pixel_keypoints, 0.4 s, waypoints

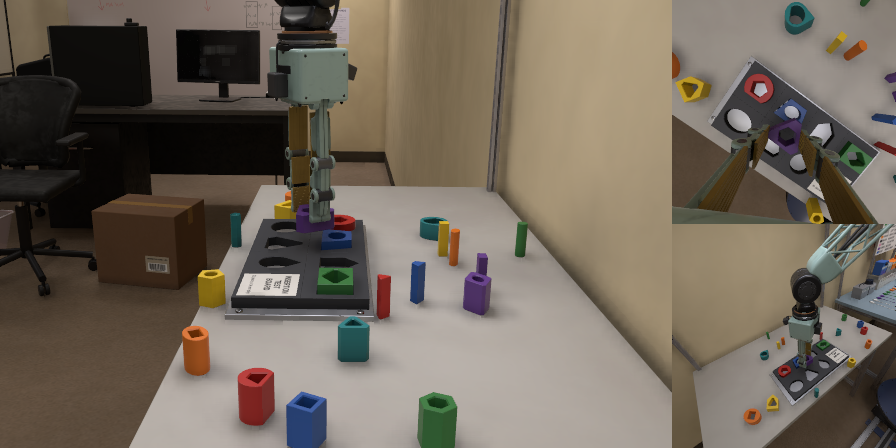R -42 -36 1088, 1 96 29, 46 26 -85, 57. Base. Camera 378, 1 -96 -29

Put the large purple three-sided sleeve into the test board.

R443366514436468509453483518
